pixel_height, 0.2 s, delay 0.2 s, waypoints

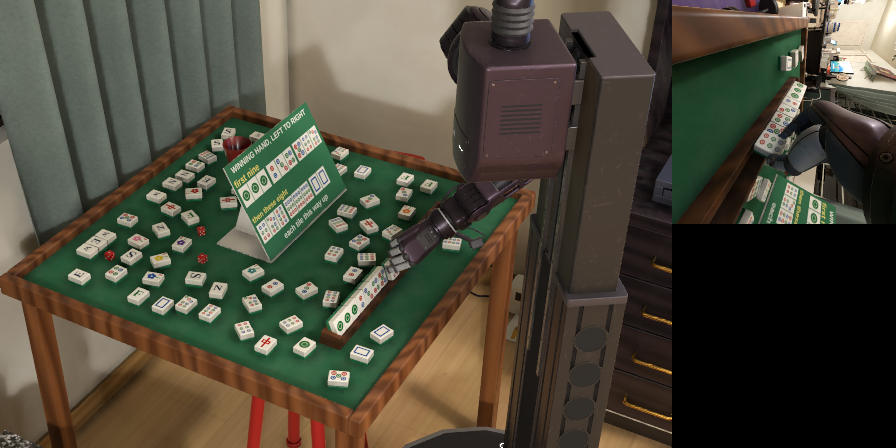R 110 1313 1755, -64 68 36, -49 0 -87, 13, tips 14 21 104, 13 56 105, 5 38 53, -8 36 47, -18 35 42. Base. Camera 1367, 0 57 82, 100 0 0

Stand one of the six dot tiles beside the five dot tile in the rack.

R393262059497500495509t500492500i500508500m500499502r500500500l500500500 B499500500
